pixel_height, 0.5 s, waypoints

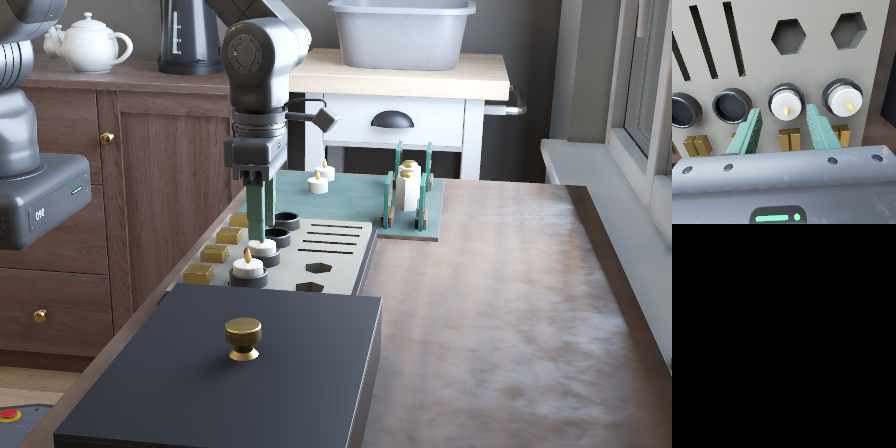R -91 369 1087, 0 100 0, -14 0 -99, 50. Base. Camera 464, 0 32 95, 100 -1 0

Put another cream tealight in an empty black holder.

R273174134500500500500 B500500500
